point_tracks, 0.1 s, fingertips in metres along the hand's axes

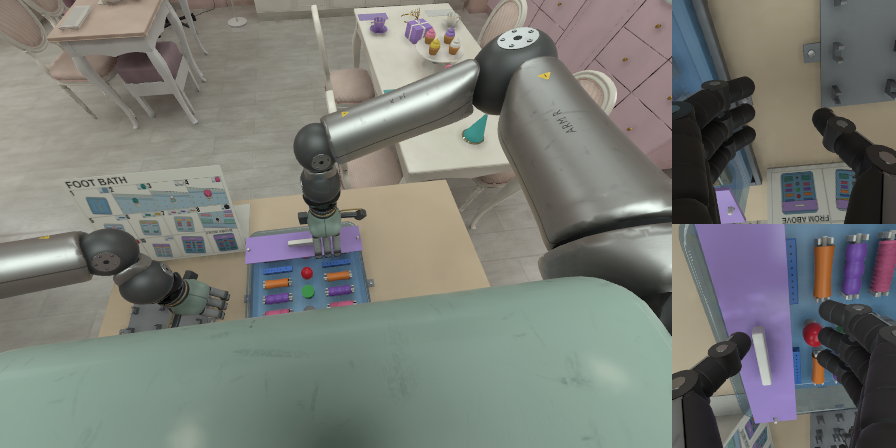R -26 41 658, 1 51 86, 12 85 -51, 55, tips 0 -37 145, 23 36 147, 0 36 147, -23 36 146. L -335 213 639, 0 47 88, -100 -7 4, 47, tips 0 33 145, 23 -31 146, 0 -32 147, -23 -31 146. Base. Camera 784, 0 -47 -88
0: (322.8, 214.0, 0.555)
1: (323.8, 226.3, 0.677)
2: (326.7, 251.0, 0.639)
3 thumb: (0.000, -0.037, 0.145)
4 index: (0.023, 0.036, 0.147)
5 middle: (0.000, 0.036, 0.147)
6 ring: (-0.023, 0.036, 0.146)
10: (181.7, 294.6, 0.534)
11: (194.5, 303.5, 0.641)
12: (219.5, 305.6, 0.638)
13 thumb: (0.000, 0.033, 0.145)
14 index: (0.023, -0.031, 0.146)
15 middle: (0.000, -0.032, 0.147)
16 ring: (-0.023, -0.031, 0.146)
base: (0.000, 0.000, 0.000)

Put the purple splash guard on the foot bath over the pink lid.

0: (335.9, 214.0, 0.537)
1: (334.5, 226.0, 0.660)
2: (338.4, 253.2, 0.619)
3 thumb: (0.000, -0.040, 0.145)
4 index: (0.023, 0.038, 0.147)
5 middle: (0.000, 0.038, 0.147)
6 ring: (-0.023, 0.037, 0.146)
10: (181.5, 294.7, 0.533)
11: (194.4, 303.5, 0.640)
12: (219.3, 305.6, 0.638)
15 middle: (0.000, -0.032, 0.146)
